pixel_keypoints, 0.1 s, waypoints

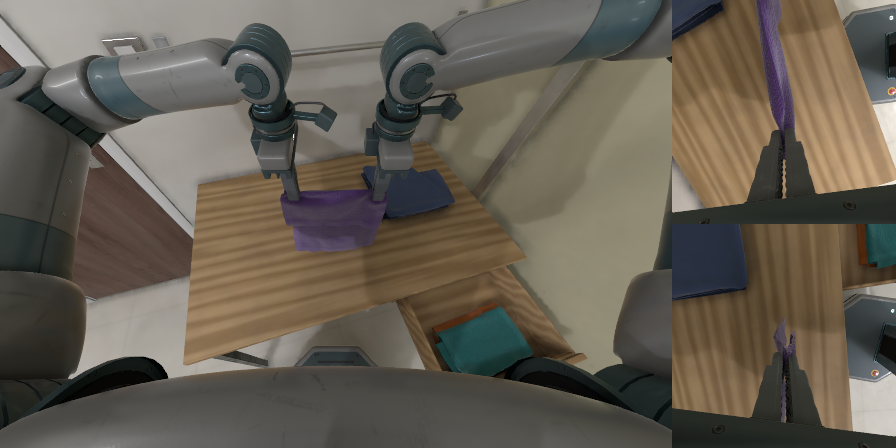R 96 -71 509, 0 50 86, 0 86 -50, 5. L -96 -71 510, 0 51 86, 0 86 -51, 5. Base. Head 0 54. Camera 1482, 0 -58 -82

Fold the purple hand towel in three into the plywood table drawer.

R551390499540447496541457503 L446391500457457503458448497 B494496473 E501495
